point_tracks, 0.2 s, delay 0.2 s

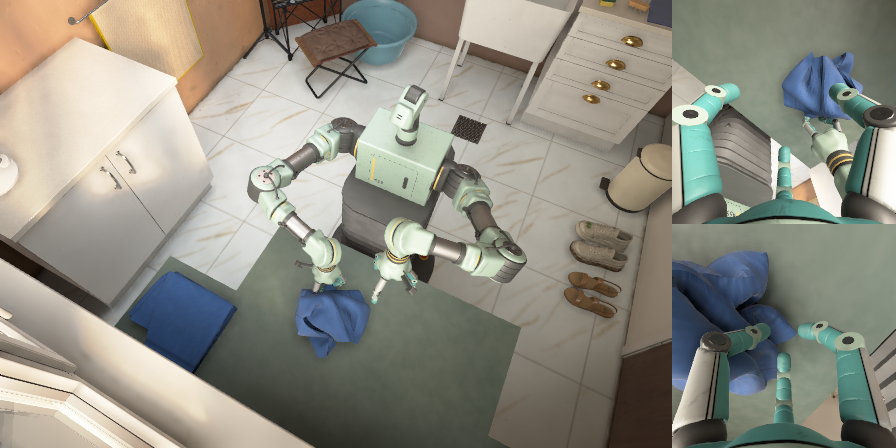R -30 197 1412, 0 49 87, 64 -67 38, 38, tips 0 -27 147, 24 14 147, -24 14 147. L 147 172 1193, -8 61 79, -60 60 -52, 110, tips 0 63 147, 54 -31 147, -55 -31 147. Base. Camera 2183, 0 -49 -87
0: (325.6, 267.0, 1.307)
1: (320.6, 287.4, 1.401)
2: (331.7, 275.0, 1.423)
3: (0.000, -0.027, 0.147)
4: (0.024, 0.014, 0.147)
5: (-0.024, 0.014, 0.147)
10: (394.2, 260.4, 1.099)
11: (373.8, 298.7, 1.159)
12: (398.1, 267.8, 1.227)
13: (0.000, 0.063, 0.147)
14: (0.054, -0.031, 0.147)
15: (-0.055, -0.031, 0.147)
base: (0.000, 0.000, 0.000)

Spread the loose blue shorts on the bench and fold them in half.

0: (326.4, 272.0, 1.335)
1: (321.5, 291.7, 1.429)
2: (332.2, 279.1, 1.451)
10: (394.2, 260.5, 1.099)
11: (373.7, 298.8, 1.159)
12: (398.1, 267.9, 1.228)
14: (0.054, -0.032, 0.147)
